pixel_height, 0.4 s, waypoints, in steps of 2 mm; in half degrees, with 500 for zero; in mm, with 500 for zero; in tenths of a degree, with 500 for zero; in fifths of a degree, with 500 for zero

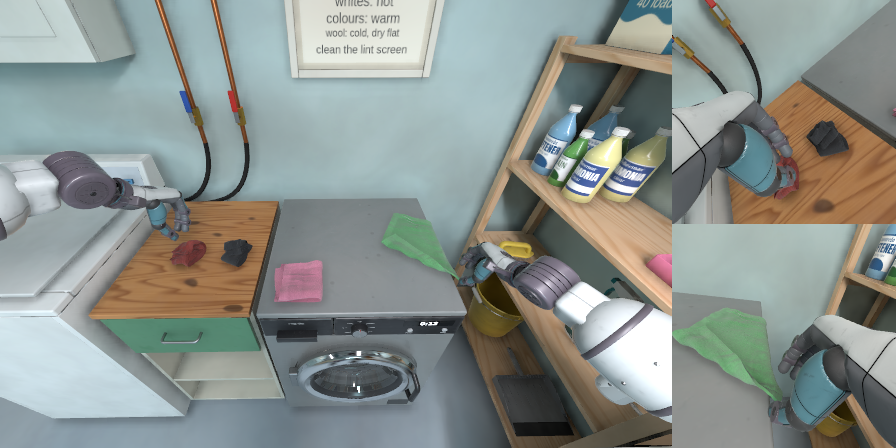R 387 610 506, -30 91 28, 38 -16 91, 44, tips 22 25 153, 30 90 154, 6 90 155. L -430 470 532, 0 100 0, -17 0 -99, 14, tips 21 -41 153, 29 -76 155, 6 -76 155. Base. Head 0 40. Camera 1517, 0 64 76, 100 0 0

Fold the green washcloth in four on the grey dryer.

R459271449480529505499t500501501i500501500m500500499 L176229524500500500499t500500500i500500500m500500500
